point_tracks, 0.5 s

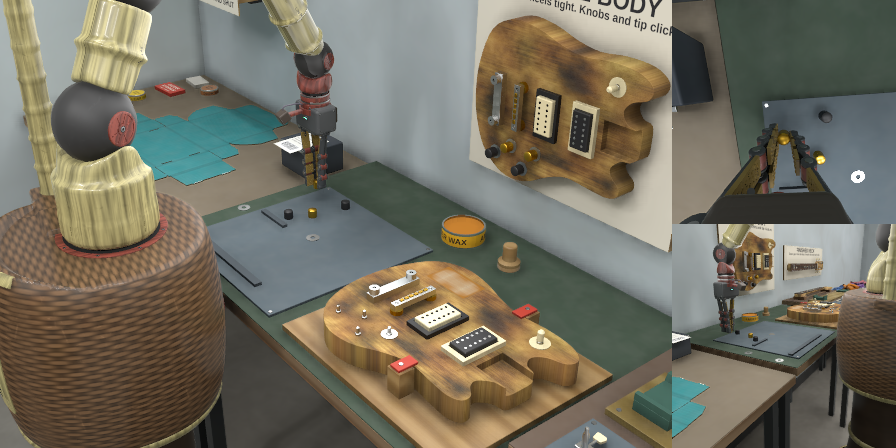R -41 -104 1914, 2 88 48, 55 39 -74, 17. Base. Camera 1695, -2 -88 -47
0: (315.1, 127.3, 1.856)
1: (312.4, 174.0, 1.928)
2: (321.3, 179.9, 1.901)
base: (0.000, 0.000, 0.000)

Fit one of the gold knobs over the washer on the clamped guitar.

0: (328.6, 143.3, 1.722)
1: (327.4, 194.7, 1.786)
2: (332.6, 198.1, 1.771)
